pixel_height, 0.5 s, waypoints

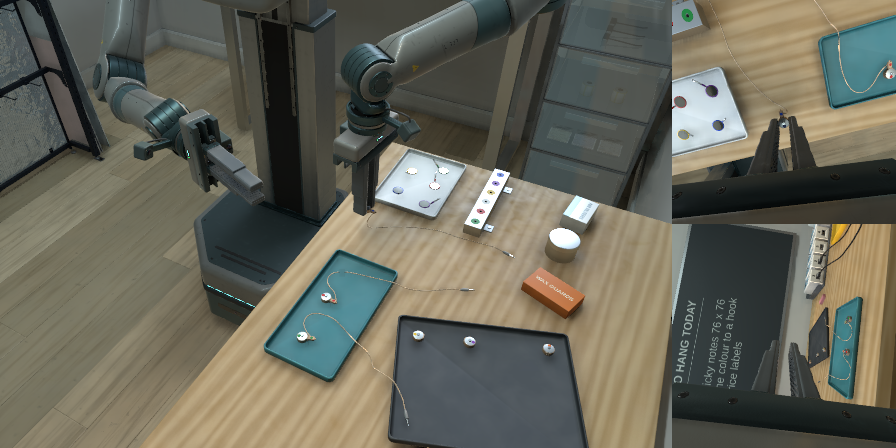R -130 547 677, 66 0 -75, 0 100 0, 16. L 48 663 783, 0 100 0, -58 0 -81, 16. Camera 721, 0 67 74, 100 0 0

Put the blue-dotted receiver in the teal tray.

R252190174 L362260045500500500484
